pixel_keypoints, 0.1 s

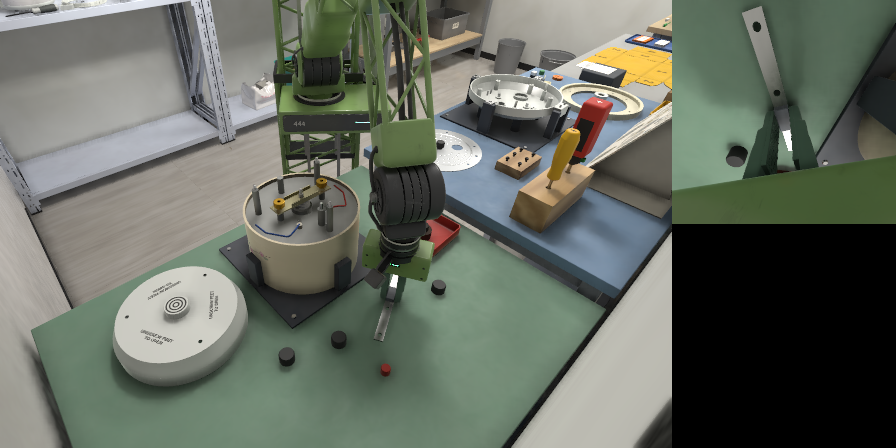R 103 137 745, -1 75 66, -95 -21 24, 15. Base. Camera 585, 0 -75 -66

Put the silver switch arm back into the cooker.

R561531486560602490549598485 B500500500
